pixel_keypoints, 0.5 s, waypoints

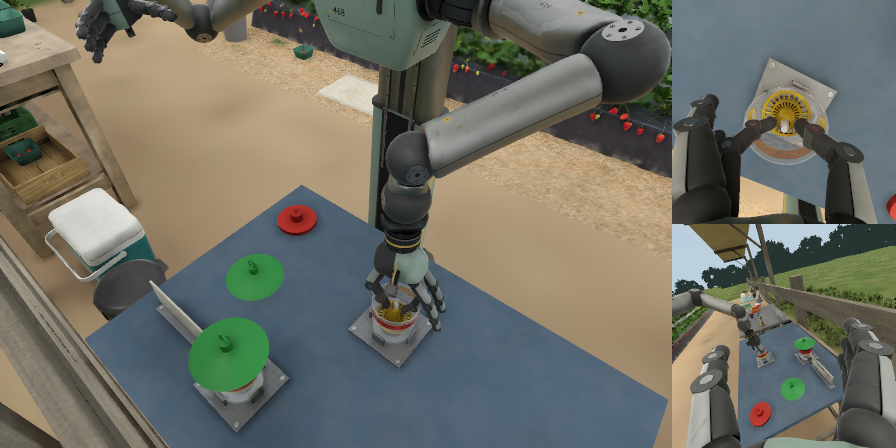R -369 -348 750, 50 66 -56, -86 46 -22, 126, tips 0 -75 145, 23 74 147, 0 74 147, -23 74 147. L 113 149 780, 2 81 59, -93 -20 30, 19, tips 0 21 144, 23 -79 145, 0 -16 146, -23 -79 145. Camera 748, -2 -70 -72

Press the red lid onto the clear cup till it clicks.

R281172500 L560514479541586484568597478t500506500i500487492m500491500r500487492
